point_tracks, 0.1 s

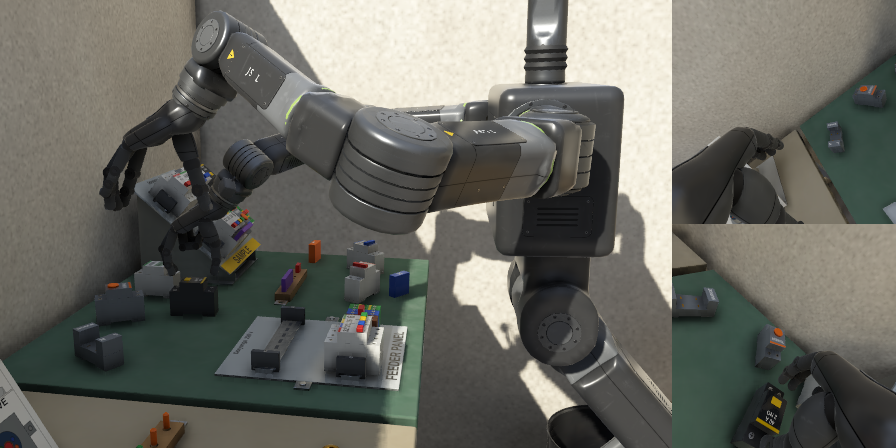R -267 82 1223, -1 97 23, -100 -2 4, 62, tips 15 8 125, 24 85 126, 6 86 125, -10 40 66, -21 39 59. L -230 -31 869, -1 97 23, 99 4 -16, 96, tips 15 12 123, 21 -106 124, 4 -106 125, -13 -107 122, -28 -104 102. Base. Camera 458, 1 -97 -23
0: (189.9, 204.1, 1.196)
1: (214.2, 267.5, 1.222)
2: (170.6, 266.5, 1.225)
3: (0.015, 0.008, 0.125)
4: (0.024, 0.085, 0.126)
5: (0.006, 0.086, 0.125)
6: (-0.010, 0.040, 0.066)
7: (-0.021, 0.039, 0.059)
10: (156.5, 108.1, 0.841)
11: (203.4, 201.4, 0.860)
12: (120.8, 198.1, 0.878)
13: (0.015, 0.012, 0.123)
14: (0.021, -0.106, 0.124)
15: (0.004, -0.106, 0.125)
16: (-0.013, -0.107, 0.122)
17: (-0.028, -0.104, 0.102)
base: (0.000, 0.000, 0.000)

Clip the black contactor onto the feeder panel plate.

0: (189.8, 205.8, 1.196)
1: (213.8, 269.0, 1.223)
2: (171.2, 268.1, 1.226)
3: (0.015, 0.010, 0.125)
4: (0.024, 0.083, 0.126)
5: (0.006, 0.083, 0.125)
6: (-0.010, 0.040, 0.065)
10: (156.5, 108.1, 0.841)
11: (203.5, 201.4, 0.860)
12: (120.9, 198.1, 0.878)
